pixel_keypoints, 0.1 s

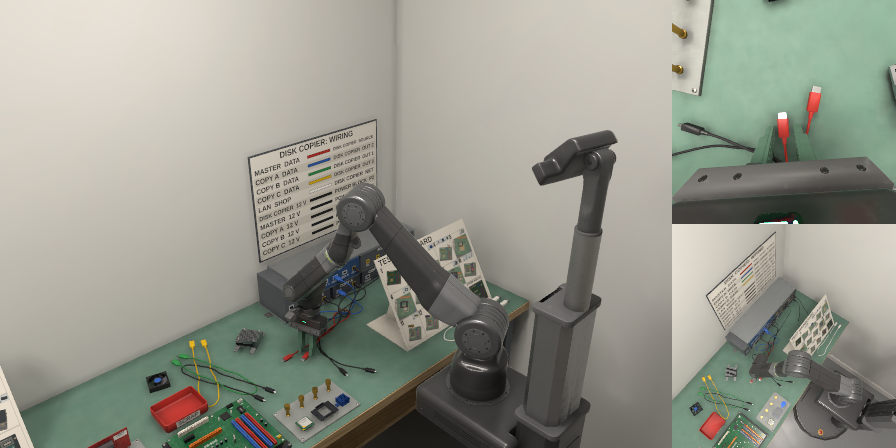R -90 389 1847, -6 95 29, -86 -20 48, 26. Base. Camera 1189, -4 -90 -44

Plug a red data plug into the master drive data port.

R472637500476693501464686501 B500500500
